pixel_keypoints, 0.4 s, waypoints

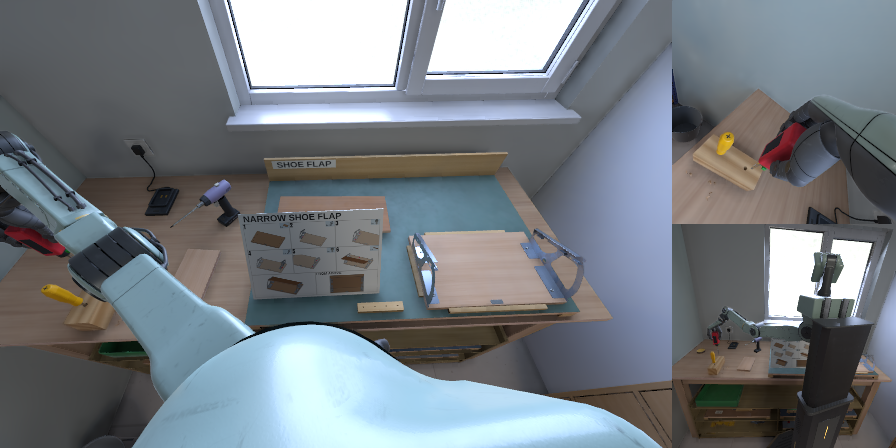R -735 37 625, 2 61 79, -100 8 -3, 35, tips 19 28 149, 30 82 150, 7 82 150, -13 51 67. Base. Head -20 52. Camera 799, 0 -61 -79

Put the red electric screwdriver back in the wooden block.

R161490534220532531204535531t503538487i499481495m500482493r500499501 B500500500 E500500
